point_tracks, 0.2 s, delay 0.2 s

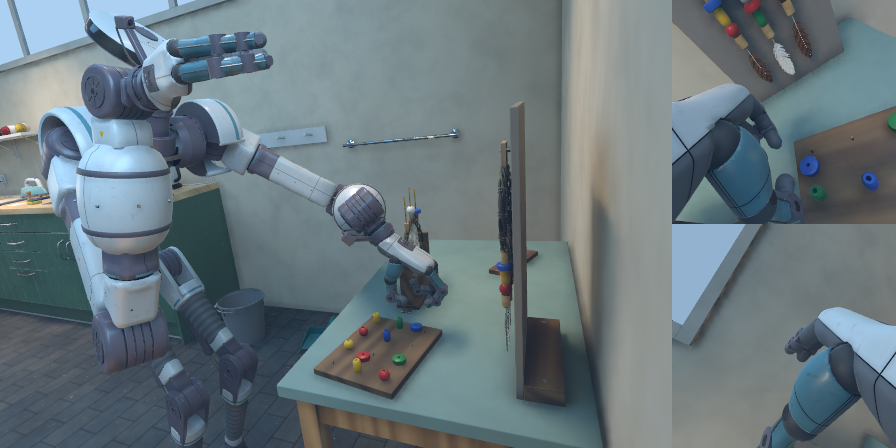R -109 -231 557, 98 -19 10, 16 32 -94, 119, tips 21 -14 152, 30 130 154, 6 130 155. L 183 186 938, 13 96 25, -91 2 41, 22, tips 24 -29 133, 25 -88 135, 8 -54 93. Base. Camera 501, -13 -96 -25
0: (163.8, 65.5, 0.545)
1: (255.5, 55.2, 0.622)
2: (252.6, 47.8, 0.492)
3: (0.021, -0.014, 0.152)
4: (0.030, 0.130, 0.154)
5: (0.006, 0.130, 0.155)
10: (411.2, 255.0, 0.908)
11: (406.4, 304.1, 0.946)
12: (424.8, 305.3, 0.929)
13: (0.024, -0.029, 0.133)
14: (0.025, -0.088, 0.135)
15: (0.008, -0.054, 0.093)
base: (0.000, 0.000, 0.000)

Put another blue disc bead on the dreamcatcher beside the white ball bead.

0: (163.7, 65.5, 0.545)
1: (255.4, 55.2, 0.622)
2: (252.6, 47.8, 0.492)
10: (407.9, 256.6, 0.908)
11: (403.0, 306.7, 0.942)
12: (421.7, 305.4, 0.936)
13: (0.025, -0.028, 0.133)
14: (0.025, -0.087, 0.135)
